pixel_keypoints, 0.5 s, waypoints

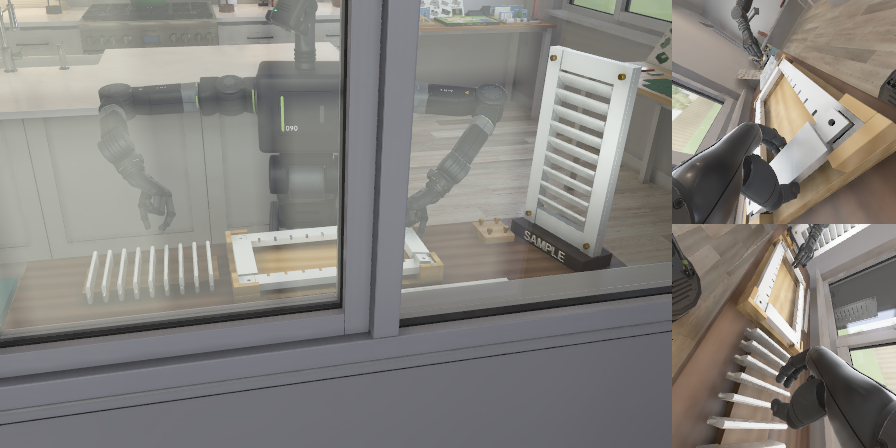R -463 2 1654, -5 100 3, 99 5 -8, 23, tips 15 28 124, 24 65 125, 7 66 125, -10 40 66, -22 39 59. L 199 32 1770, -9 99 12, 96 6 26, 43, tips 16 -19 124, 24 -77 125, 6 -77 125, -10 -43 56, -22 -42 51. Base. Camera 1653, 1 -89 -45

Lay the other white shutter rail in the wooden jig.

R322431500310499500329502499t500500500i501500500m500500500r500500500l500500500 L572452500582516500564518504t504459485i497522495m499522493r500500500l501501501 B500500500
